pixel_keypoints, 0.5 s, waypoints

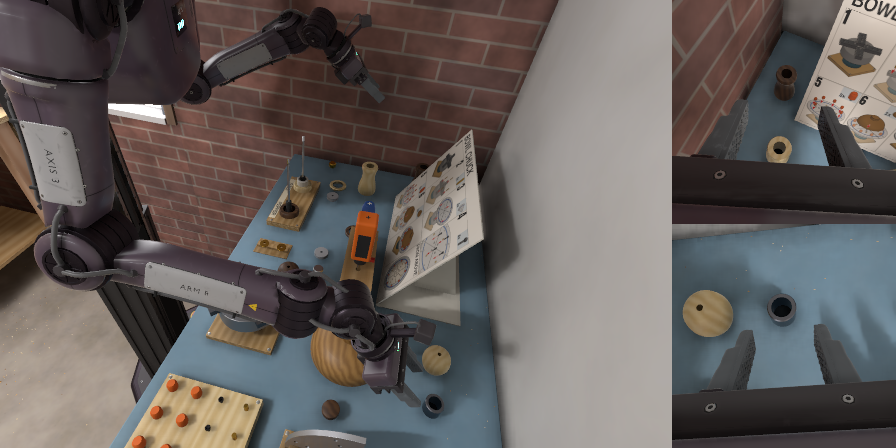R 132 270 603, 54 71 45, -24 64 -73, 50. L 105 -344 921, 69 48 55, 11 68 -73, 60. Base. Camera 680, 8 -73 -67

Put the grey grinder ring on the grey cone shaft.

R565707550595733544594792548 L508251500542311500536292500 B500500500
